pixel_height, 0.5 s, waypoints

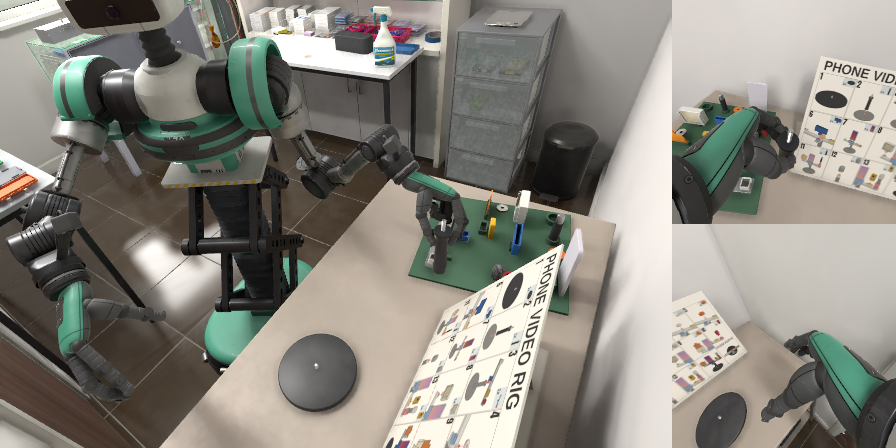R -347 481 288, 70 71 -5, -7 0 -100, 96, tips 15 -12 123, 21 106 124, 4 106 125, -13 107 122, -28 104 102. L 136 537 515, -2 73 -68, -100 0 3, 18, tips 15 -30 124, 24 -62 125, 6 -64 125, -10 -43 56, -22 -41 51. Base. Camera 721, -8 68 73, 99 12 0

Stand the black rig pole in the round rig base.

R141349241 L354299155501510500485t502483495i499507498m500509496r500500500l500500500 B500500500
